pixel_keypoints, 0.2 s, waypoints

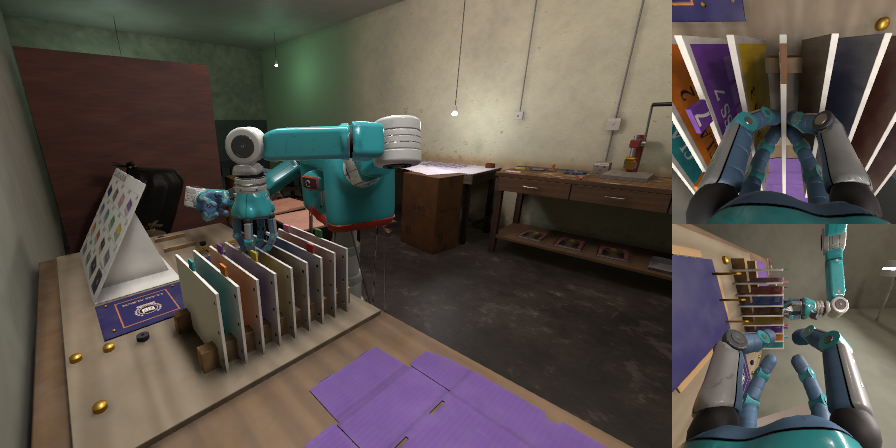R -353 -47 974, 66 22 -72, -54 -52 -66, 28, tips 0 -21 123, 21 0 123, 0 21 123, -21 0 123. L -166 54 674, 1 95 30, 8 -30 95, 12, tips 0 12 123, 13 0 124, 0 -13 124, -12 0 124. Base. Camera 410, -1 -95 -30

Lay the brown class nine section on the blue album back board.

R369465500t500500500i500500500m500500500r500500500 L416453500422534492419539508t500496500i495500499m500504499r505500499 B500500500
